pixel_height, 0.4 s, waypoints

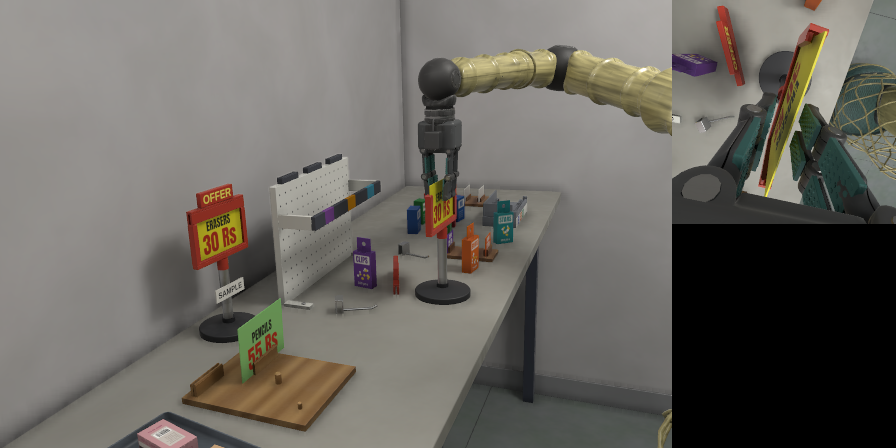R 207 296 1315, -1 100 0, 87 0 -49, 26. Base. Camera 539, -1 26 96, 100 6 0

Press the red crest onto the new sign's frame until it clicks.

R422160303500490500504
